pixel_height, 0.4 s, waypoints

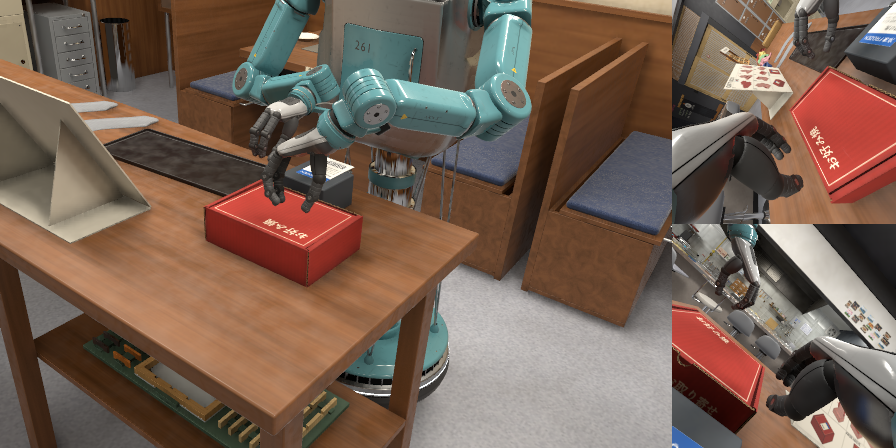R -111 500 1183, -33 83 -45, -49 -56 -67, 25, tips 15 27 124, 21 67 125, 4 67 125. L -42 474 929, -12 98 -18, 90 3 -44, 35, tips 15 -22 124, 21 -72 125, 4 -73 125. Base. Camera 630, 3 48 87, 100 -6 0

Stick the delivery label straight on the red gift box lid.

R266153129500500500501t500499500i500501500m500500500 L292199156500500500501t500500500i500500500m500500500 B471510500
